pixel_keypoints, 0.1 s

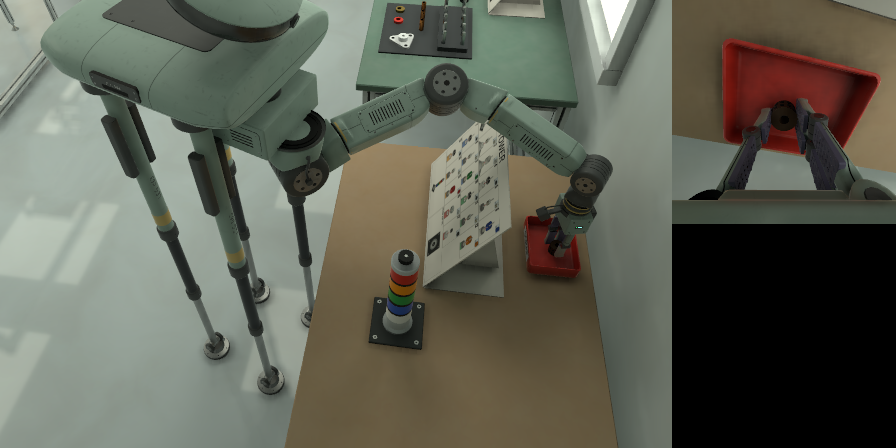R 548 51 1363, 2 63 78, -6 -78 63, 30. Base. Camera 1147, -2 -62 -78

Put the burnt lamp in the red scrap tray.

R733485503721541505716520501 B500500500
